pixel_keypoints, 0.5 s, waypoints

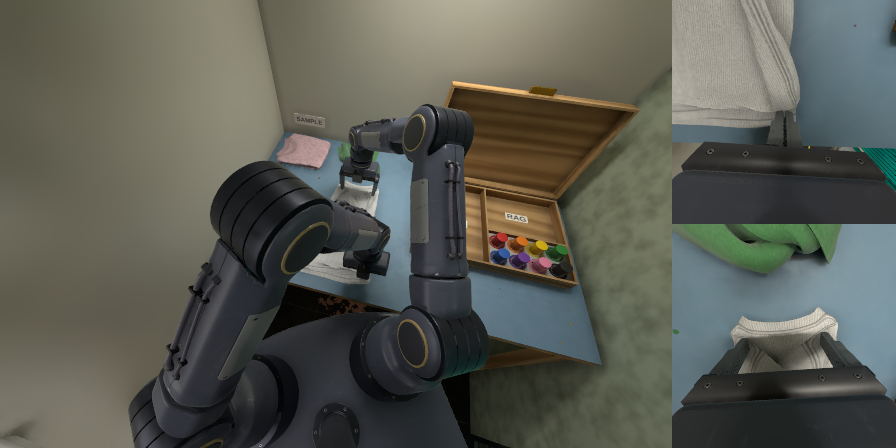R 79 -127 903, 0 54 84, 96 23 -14, 103. L 81 144 715, 5 56 83, 96 19 -19, 2. Base. Head -15 57. Camera 706, 0 -54 -84

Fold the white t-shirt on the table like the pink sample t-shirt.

R524409501504441501538451501 L524542452528573458523571457 B500500500 E501500
